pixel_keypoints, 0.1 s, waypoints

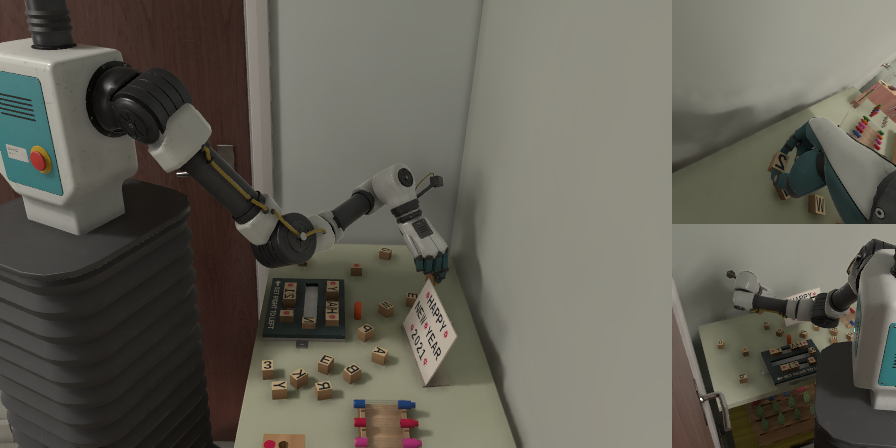R 217 111 1280, 12 84 53, 50 41 -76, 11, tips 15 28 124, 15 65 125, 7 44 65, -10 41 57, -22 41 52. Base. Camera 1583, 2 -89 -46

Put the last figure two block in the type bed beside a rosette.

R574503485572567484579573492t501514496i502486496m500501498r500500499l501499501 B500500501
